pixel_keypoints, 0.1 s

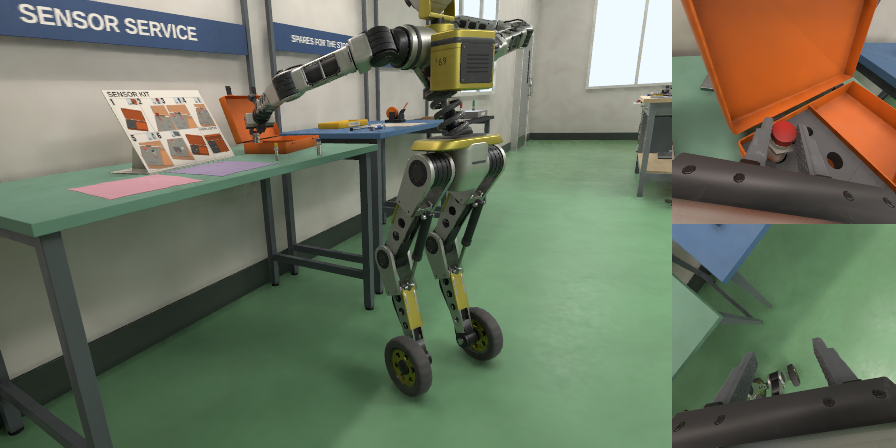R 427 -638 1791, -5 84 54, 94 -14 32, 70. L -337 -390 1764, -33 24 91, 91 -15 38, 29. Base. Camera 1011, -5 -96 -28

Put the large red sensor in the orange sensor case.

R604231500 L425341500424361499416362502 B500500500
